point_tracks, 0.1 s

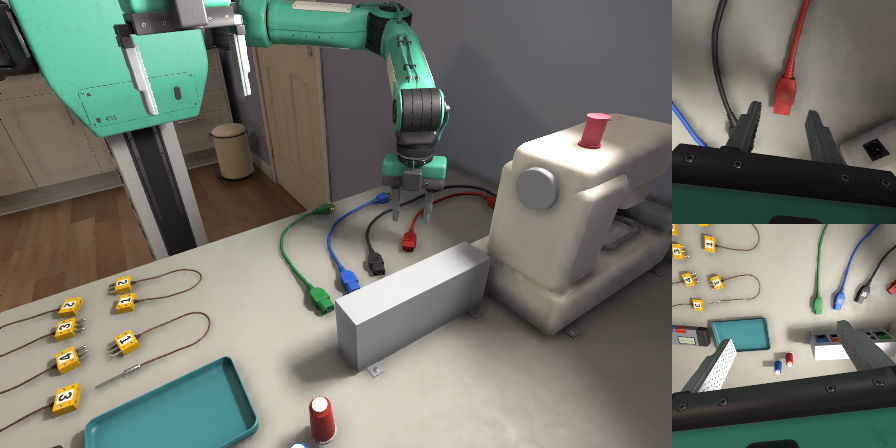R -174 -165 468, 5 84 54, 80 -36 48, 110. L 149 -17 736, 5 84 54, 96 10 -25, 48. Camera 466, -5 -84 -54
0: (170.6, -19.9, 0.403)
1: (144.7, 103.5, 0.437)
2: (245.2, 84.0, 0.499)
10: (413.9, 158.1, 0.671)
11: (427.4, 216.1, 0.727)
12: (392.7, 212.8, 0.744)

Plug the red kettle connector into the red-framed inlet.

0: (170.5, -19.8, 0.403)
1: (144.7, 103.6, 0.437)
2: (245.2, 84.0, 0.499)
10: (413.9, 161.8, 0.675)
11: (427.4, 219.0, 0.732)
12: (392.9, 215.7, 0.748)
